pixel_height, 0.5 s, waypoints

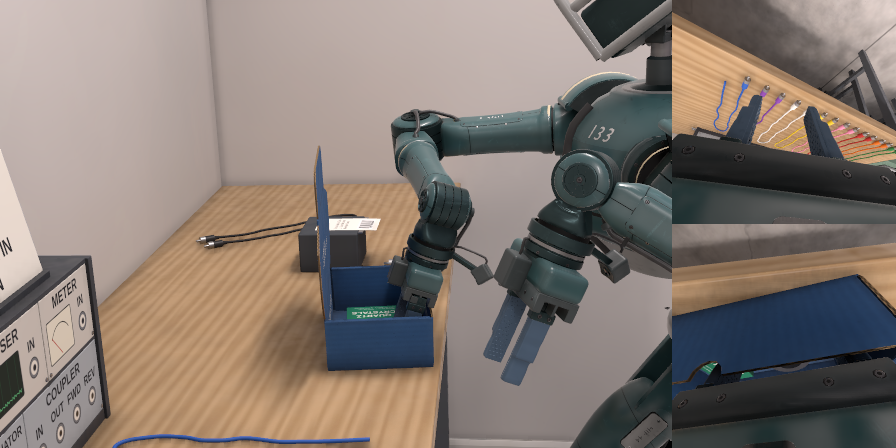R 66 575 1392, -34 94 0, -1 0 -100, 83. L 157 443 988, -41 91 -6, 16 1 -99, 51. Base. Camera 595, -1 28 96, 100 5 0

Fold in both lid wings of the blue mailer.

R398262120498515495486 L435317166518445482491 B500500500
